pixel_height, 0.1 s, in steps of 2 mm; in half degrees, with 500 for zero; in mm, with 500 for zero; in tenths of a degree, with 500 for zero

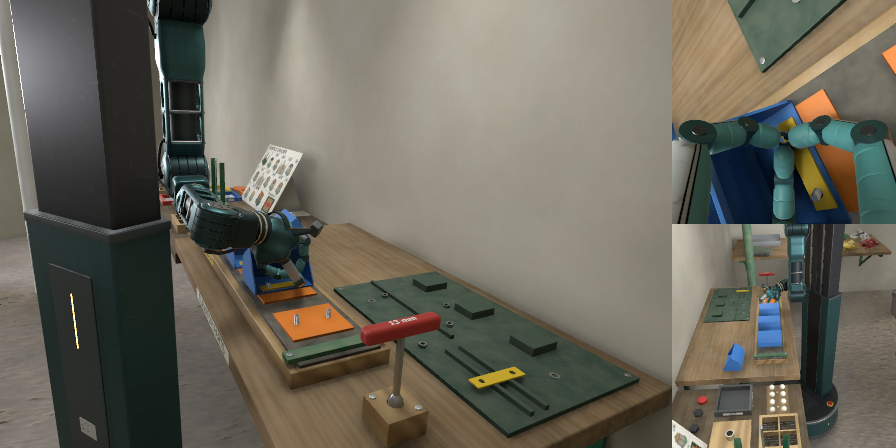R -65 330 821, 38 80 47, -50 61 -62, 10, tips 0 -13 136, 12 7 136, -11 7 136. Base. Camera 1242, 1 26 97, 100 -4 0

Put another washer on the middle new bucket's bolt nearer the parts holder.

R295276454500499500497t500502498i499500499m501500499 B500500500
